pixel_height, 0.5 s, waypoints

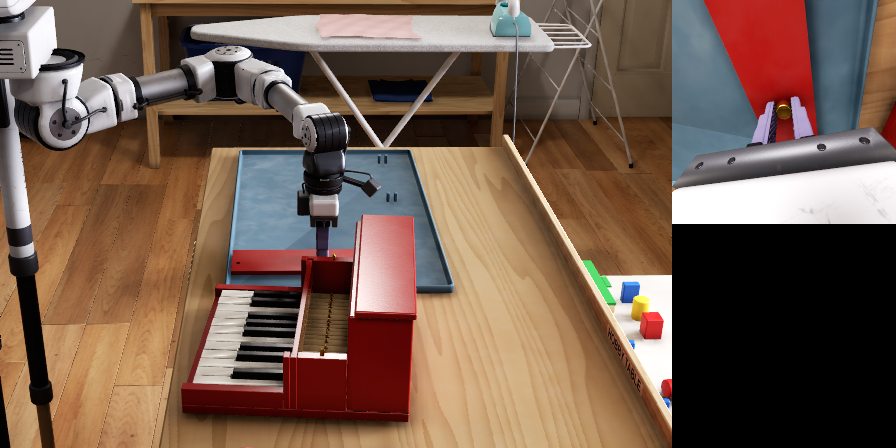R -13 813 1711, -1 100 0, 4 0 -100, 21. Base. Camera 843, 1 40 91, 100 -1 0

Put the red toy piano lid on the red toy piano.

R320219111500489500479 B500500500
